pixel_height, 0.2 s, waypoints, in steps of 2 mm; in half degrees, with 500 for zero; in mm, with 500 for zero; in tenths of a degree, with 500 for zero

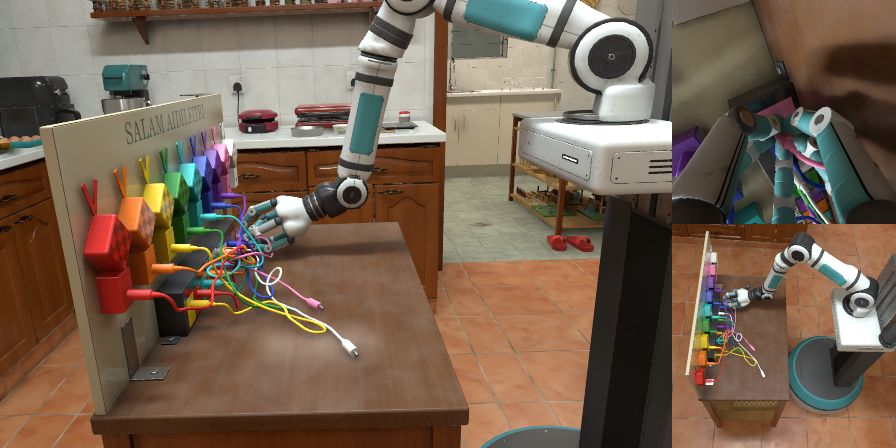R -206 346 1078, -91 41 1, 11 28 -95, 5, tips 0 -11 145, 9 -3 143, 5 8 143, -6 10 145, -15 -4 143. Base. Camera 1184, -1 28 96, 100 4 0

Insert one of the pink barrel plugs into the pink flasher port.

R245238419500500500530t500530475i465511464m479469463r525466458l535511467 B500500500
